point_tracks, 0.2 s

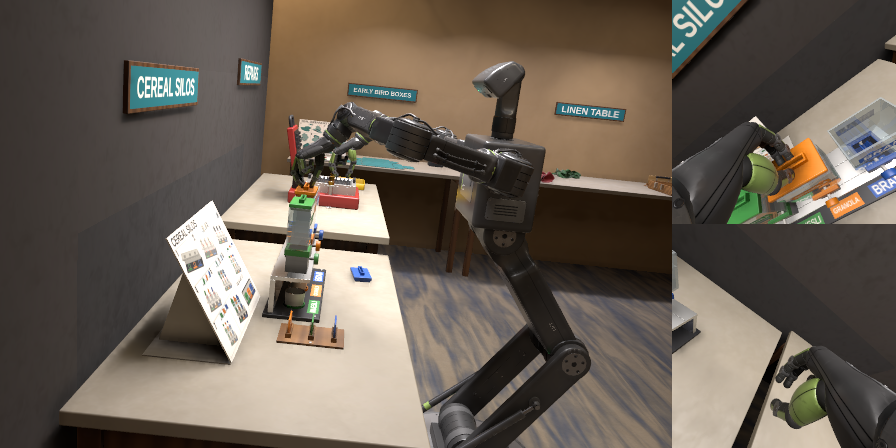R 22 -178 2185, -9 97 22, -99 -11 5, 22, tips 15 28 124, 24 65 125, 6 66 125, -10 40 66, -22 39 60. L -79 -115 1721, -9 97 24, 100 9 0, 8, tips 14 -38 125, 24 -60 126, 6 -61 125, -10 -42 56, -22 -42 51. Base. Camera 605, 10 -97 -22
0: (344.4, 139.8, 2.158)
1: (347.0, 173.9, 2.184)
2: (335.3, 172.6, 2.186)
3: (0.015, 0.028, 0.124)
4: (0.024, 0.065, 0.125)
5: (0.006, 0.066, 0.125)
6: (-0.010, 0.040, 0.066)
7: (-0.022, 0.039, 0.060)
10: (310.5, 139.7, 1.693)
11: (312.1, 182.7, 1.721)
12: (302.2, 181.8, 1.721)
13: (0.014, -0.038, 0.125)
14: (0.024, -0.060, 0.126)
15: (0.006, -0.061, 0.125)
16: (-0.010, -0.042, 0.056)
17: (-0.022, -0.042, 0.051)
base: (0.000, 0.000, 0.000)

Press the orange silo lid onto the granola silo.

0: (344.4, 139.7, 2.158)
1: (347.0, 173.8, 2.184)
2: (335.3, 172.6, 2.186)
4: (0.024, 0.066, 0.126)
10: (310.3, 141.1, 1.693)
11: (310.5, 183.9, 1.722)
12: (303.4, 183.3, 1.722)
13: (0.018, -0.059, 0.117)
14: (0.022, -0.049, 0.122)
15: (0.005, -0.052, 0.121)
16: (-0.010, -0.043, 0.056)
17: (-0.021, -0.041, 0.052)
